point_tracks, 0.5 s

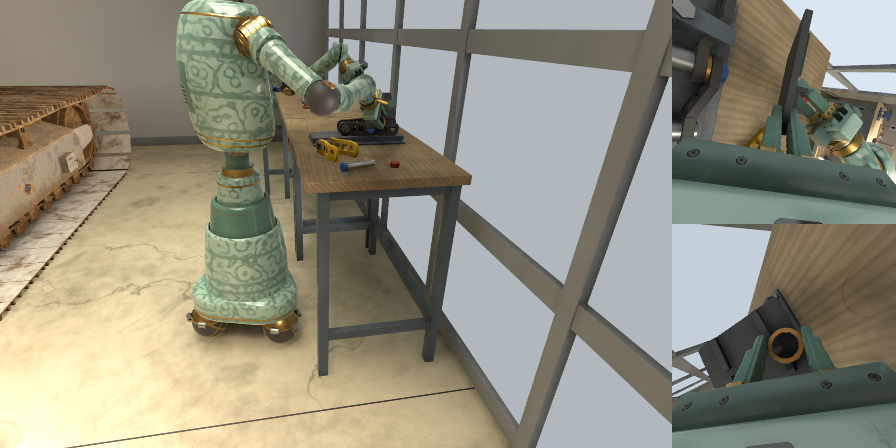R 174 -395 1513, 41 28 87, -23 95 -20, 43. L 112 -498 1558, 48 87 -13, 18 -24 -95, 8. Base. Camera 1281, 2 -90 -44
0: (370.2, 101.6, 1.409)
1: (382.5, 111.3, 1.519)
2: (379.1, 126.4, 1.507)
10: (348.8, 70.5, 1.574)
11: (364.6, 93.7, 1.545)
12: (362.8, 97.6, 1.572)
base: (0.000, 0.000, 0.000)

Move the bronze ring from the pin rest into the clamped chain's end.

0: (370.4, 100.7, 1.406)
1: (382.6, 111.5, 1.515)
2: (379.8, 124.2, 1.505)
10: (348.6, 70.5, 1.574)
11: (364.3, 94.0, 1.548)
12: (363.0, 96.9, 1.568)
